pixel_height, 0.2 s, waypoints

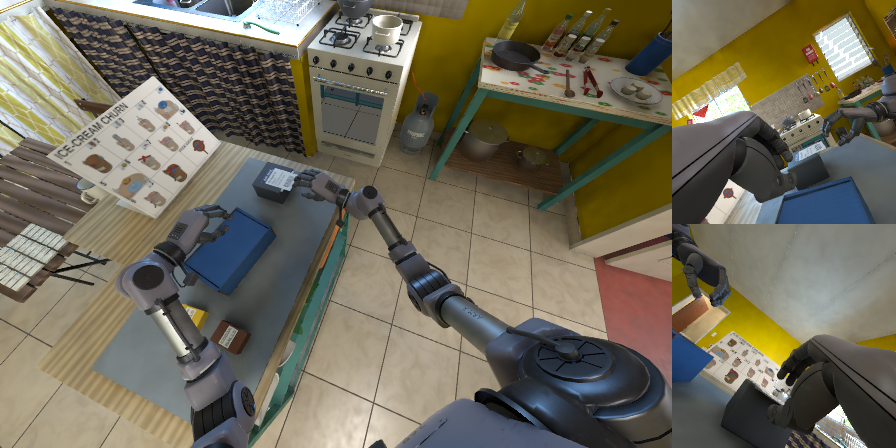R -122 623 469, -81 48 35, -44 -88 18, 36, tips 15 22 124, 23 72 125, 5 72 126, -13 73 122, -34 73 110. L -306 545 296, 33 78 54, -18 61 -77, 14, tips 15 -32 124, 22 -62 125, 5 -61 125, -12 -62 122, -31 -62 110. Base. Camera 725, 0 88 47, 100 0 0

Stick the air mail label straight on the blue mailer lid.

R300188101499500500499t500501500i500500500m500499500r500500500l500500500 L225222179500500500501t500500500i500500500m500500500r500499500l500499500 B500500500
